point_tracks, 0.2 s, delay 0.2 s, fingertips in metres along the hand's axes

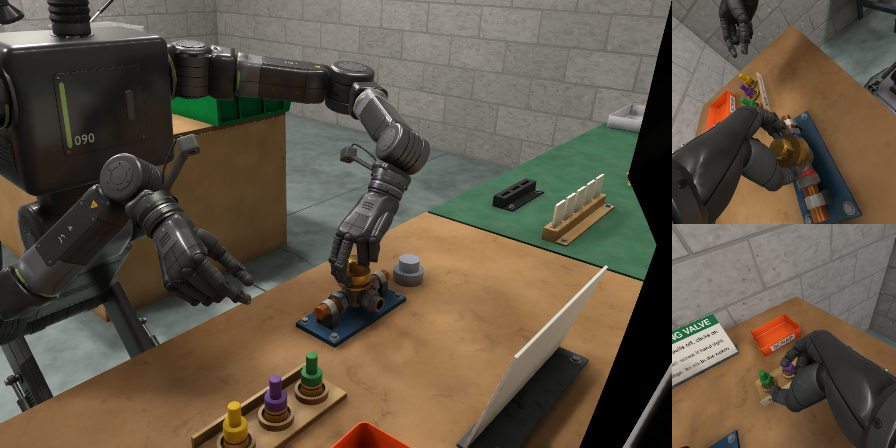R -125 86 791, 75 58 31, 6 41 -91, 19, tips 15 23 124, 15 70 125, 6 44 75, -10 40 66, -22 39 59. L 32 80 999, -2 91 42, 62 -31 72, 45, tips 17 -16 124, 24 -76 125, 6 -76 125, -10 -41 57, -21 -41 52. Base. Camera 563, 2 -91 -40
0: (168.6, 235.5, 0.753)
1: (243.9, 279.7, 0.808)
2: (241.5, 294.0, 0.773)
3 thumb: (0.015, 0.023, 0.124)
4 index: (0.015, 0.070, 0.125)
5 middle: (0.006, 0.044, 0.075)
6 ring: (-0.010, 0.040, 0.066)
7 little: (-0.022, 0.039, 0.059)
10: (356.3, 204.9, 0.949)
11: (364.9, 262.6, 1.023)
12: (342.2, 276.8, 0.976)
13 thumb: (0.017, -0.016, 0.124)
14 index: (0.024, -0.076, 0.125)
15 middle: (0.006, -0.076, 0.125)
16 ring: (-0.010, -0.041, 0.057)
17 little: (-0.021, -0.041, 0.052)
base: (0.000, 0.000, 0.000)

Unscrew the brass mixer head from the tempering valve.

0: (168.5, 235.7, 0.754)
1: (243.8, 279.8, 0.808)
2: (241.4, 294.3, 0.773)
5 middle: (0.006, 0.043, 0.074)
6 ring: (-0.010, 0.040, 0.067)
7 little: (-0.021, 0.039, 0.059)
10: (356.5, 203.8, 0.951)
11: (354.5, 261.8, 1.023)
12: (354.1, 275.9, 0.977)
13 thumb: (0.019, -0.056, 0.111)
14 index: (0.022, -0.056, 0.121)
15 middle: (0.006, -0.057, 0.119)
16 ring: (-0.010, -0.043, 0.056)
17 little: (-0.021, -0.042, 0.051)
base: (0.000, 0.000, 0.001)
